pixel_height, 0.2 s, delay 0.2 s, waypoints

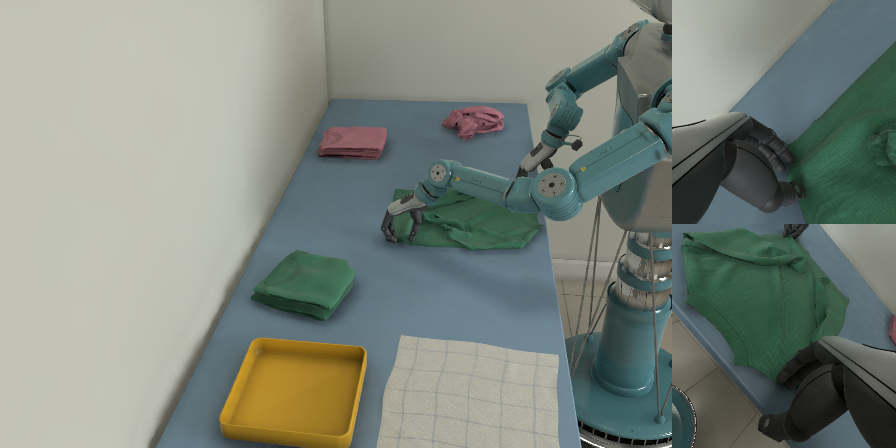R 535 934 1701, 26 97 -1, -97 26 4, 44, tips 15 17 125, 21 76 125, 4 76 125. L 134 947 1500, 0 100 -1, 98 0 -21, 26, tips 16 -27 124, 22 -68 126, 4 -68 125. Base. Camera 966, -2 52 86, 100 4 0

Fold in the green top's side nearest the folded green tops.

R537186041500500500501t500500499i500500500m500499500 L401235018499499500518t500510500i499491499m500491500 B500500500
